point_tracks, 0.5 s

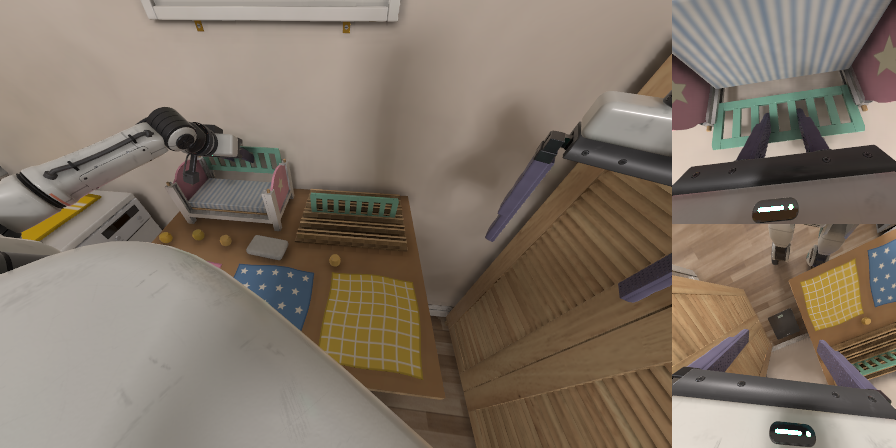R 271 39 274, -1 70 71, -79 -44 43, 128. L -287 -202 683, 9 -9 99, -99 -8 9, 46. Base. Head 38 45. Camera 476, 0 -70 -71
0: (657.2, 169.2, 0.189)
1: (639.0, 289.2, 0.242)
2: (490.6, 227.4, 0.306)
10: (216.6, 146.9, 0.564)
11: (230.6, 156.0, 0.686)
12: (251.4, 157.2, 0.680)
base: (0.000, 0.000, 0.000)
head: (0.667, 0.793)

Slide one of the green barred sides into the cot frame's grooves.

0: (657.0, 169.3, 0.189)
1: (638.9, 289.2, 0.243)
2: (490.6, 227.5, 0.306)
10: (218.6, 151.9, 0.574)
11: (233.5, 160.1, 0.695)
12: (251.0, 161.2, 0.691)
